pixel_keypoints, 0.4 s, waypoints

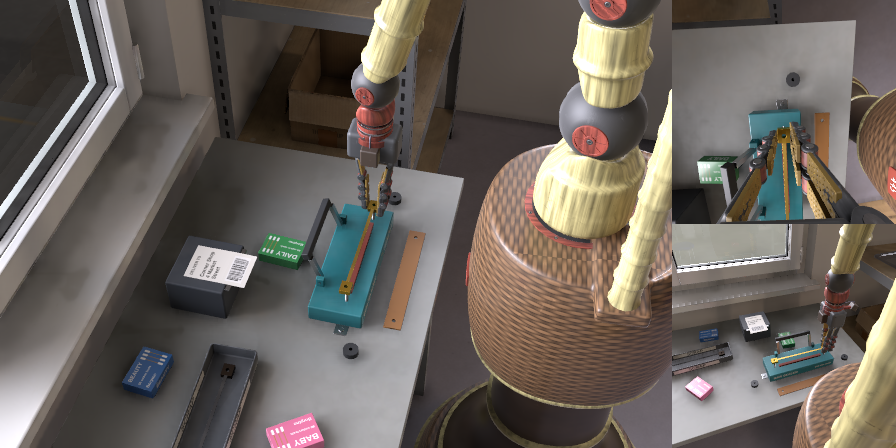R 72 -45 1781, 2 69 72, 97 17 -19, 19. Camera 2098, -1 -69 -72

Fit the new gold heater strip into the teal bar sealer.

R537394501529462500545466501
